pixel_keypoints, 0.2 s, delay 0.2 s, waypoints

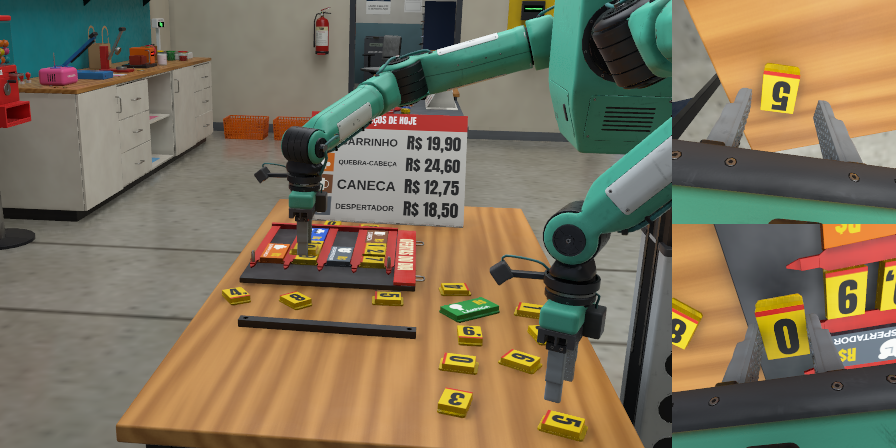R -64 45 1530, -1 96 29, 11 -28 95, 39. L 299 210 997, -2 96 28, 50 -23 83, 58. Base. Camera 1403, 1 -96 -28

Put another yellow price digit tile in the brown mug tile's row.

R464449496462540499465528493 L738611493734719494722756492 B501499500
